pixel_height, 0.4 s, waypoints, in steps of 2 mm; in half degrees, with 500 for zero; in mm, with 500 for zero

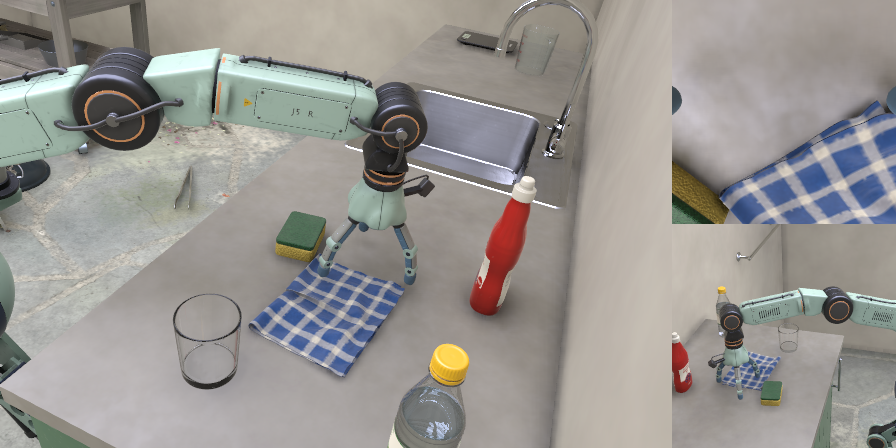R 106 528 689, -2 100 9, 1 9 -100, 140, tips 0 -78 146, 67 39 147, -68 39 147. Camera 1469, 6 56 82, 99 -11 0

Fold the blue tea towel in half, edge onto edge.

R364251474500497501494t500505500i496497500m504498500
